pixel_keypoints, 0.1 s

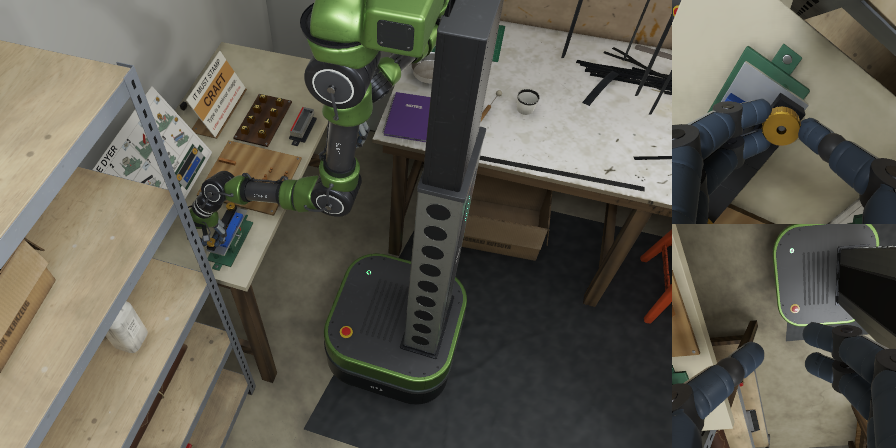R 37 -240 1796, 4 59 81, 95 24 -22, 27, tips 0 -22 146, 12 21 147, -12 22 146. L -364 49 1827, 4 58 81, -98 18 -8, 17, tips 0 18 145, 12 -17 146, -12 -16 146. Base. Camera 2369, -4 -58 -81

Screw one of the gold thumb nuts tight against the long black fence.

R511327500503369501521375500t500501499i500500500m500500500 L365487500367527498382520501t500502500i500499499m500499500 B500500500
